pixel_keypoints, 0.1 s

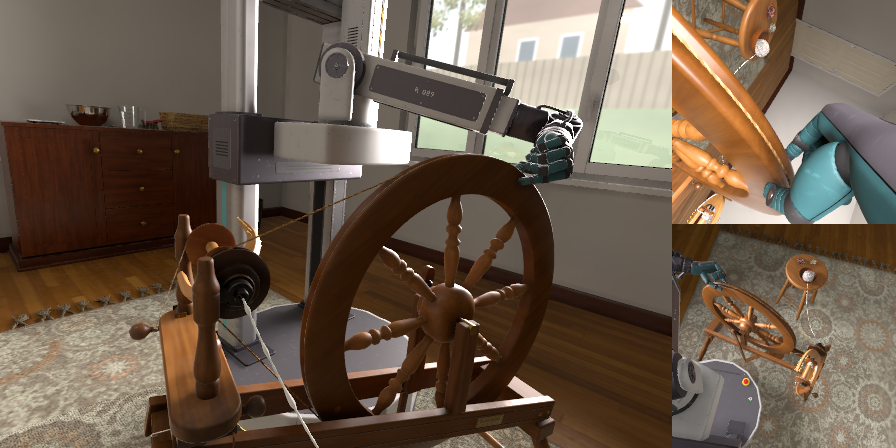R 325 -82 662, -93 33 -17, 28 32 -91, 4, tips 16 30 121, 16 65 123, 6 33 81, -8 30 73, -17 31 64. Camera 887, 7 -97 -23

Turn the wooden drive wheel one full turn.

R734401500676428498683431505t504533484i506463485m501499496r500499496l501499496
